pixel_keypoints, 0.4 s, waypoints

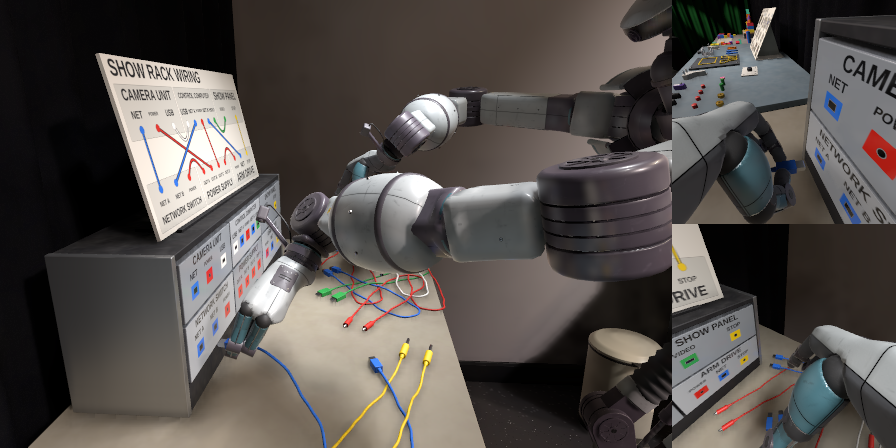R 20 -55 1224, -45 89 10, -28 -25 93, 83, tips 21 -14 152, 22 125 154, 8 55 93. L -160 203 749, -48 83 28, 10 -27 96, 2, tips 24 -42 133, 27 -71 136, 9 -56 78. Base. Camera 1275, -1 -96 -26

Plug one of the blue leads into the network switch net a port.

R527406499512473502502462496t500500500i500504498m500500500 L427601504397685499394692505t504480490i504521487m500500498 B500500500
